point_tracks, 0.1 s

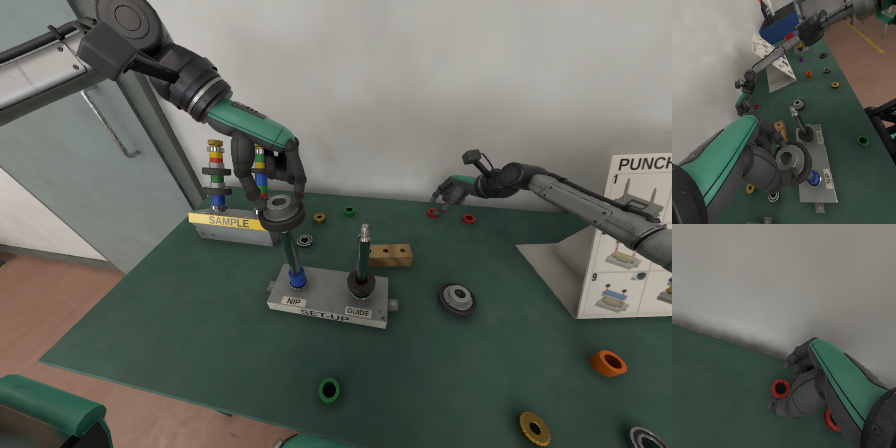R 289 -56 649, -46 59 66, 18 -67 72, 31, tips 15 15 125, 15 78 126, 7 43 74, -10 40 66, -22 39 60. L -84 -35 331, 6 86 51, -99 13 -9, 19, tips 15 -23 124, 16 -69 125, 7 -45 63, -10 -43 56, -22 -42 51. Base. Head 13 33. Camera 445, -4 -74 -67
0: (470.4, 173.0, 0.570)
1: (435.8, 208.9, 0.631)
2: (433.4, 198.4, 0.667)
3: (0.015, 0.015, 0.125)
4: (0.015, 0.078, 0.126)
5: (0.007, 0.043, 0.074)
6: (-0.010, 0.040, 0.066)
7: (-0.022, 0.039, 0.060)
10: (258.8, 108.5, 0.269)
11: (264.6, 200.8, 0.329)
12: (291.4, 197.7, 0.333)
13: (0.015, -0.023, 0.124)
14: (0.016, -0.069, 0.125)
15: (0.007, -0.045, 0.063)
16: (-0.010, -0.043, 0.056)
17: (-0.022, -0.042, 0.051)
base: (0.000, 0.000, 0.000)
head: (0.231, 0.578)

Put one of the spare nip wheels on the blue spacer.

0: (470.2, 173.0, 0.570)
1: (435.5, 208.0, 0.635)
2: (433.5, 199.3, 0.665)
3: (0.015, 0.019, 0.124)
4: (0.015, 0.073, 0.125)
5: (0.007, 0.043, 0.073)
7: (-0.021, 0.040, 0.059)
10: (262.1, 122.2, 0.279)
11: (272.3, 209.2, 0.339)
12: (288.4, 207.2, 0.341)
13: (0.017, -0.039, 0.120)
14: (0.018, -0.053, 0.121)
15: (0.007, -0.045, 0.062)
16: (-0.010, -0.044, 0.056)
